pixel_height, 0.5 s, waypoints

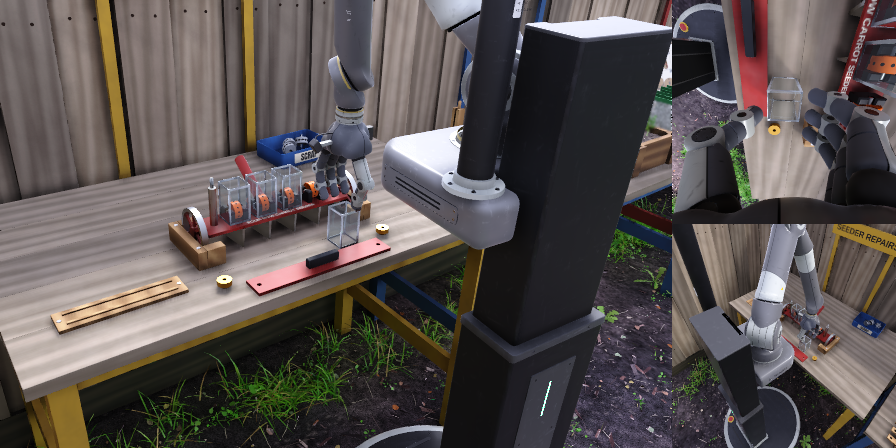R 47 596 1253, 0 100 0, -60 0 80, 57, tips 0 -41 176, 30 40 178, 0 39 178, -30 40 178. Base. Camera 719, 2 47 88, 100 -4 0

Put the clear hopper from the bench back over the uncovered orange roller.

R344204096499499500509t500496500i500504500m500504500r500504500 B500500500
